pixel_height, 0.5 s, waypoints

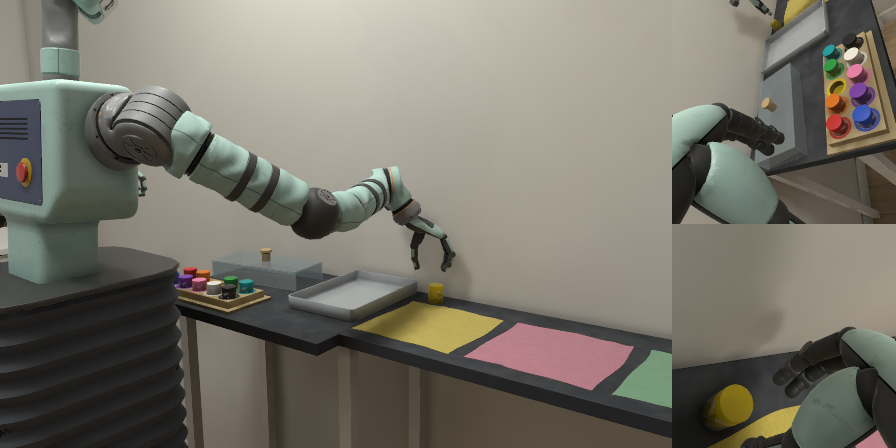R 200 341 1328, -2 100 0, 100 2 -9, 45, tips 13 11 104, 18 68 105, 3 68 106. L -540 196 1549, 0 100 0, -99 0 10, 81, tips 13 10 103, 18 -89 104, 3 -90 105. Base. Camera 429, 0 18 98, 100 2 0

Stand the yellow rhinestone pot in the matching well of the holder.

R434268079500500499499i500500500 L120192233 B500500500
